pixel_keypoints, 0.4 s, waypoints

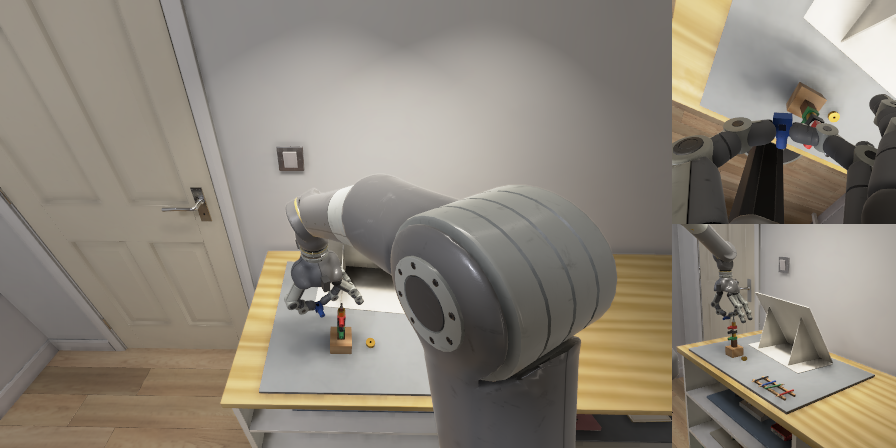R -44 204 719, 1 80 60, 90 -27 33, 13, tips 0 -21 158, 30 100 174, 0 16 160, -30 101 173. Base. Camera 1574, 0 -81 -59

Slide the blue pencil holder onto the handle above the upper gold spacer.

R499554465496608474504606460t500503498i500500500m500495498r500499501 B500500500
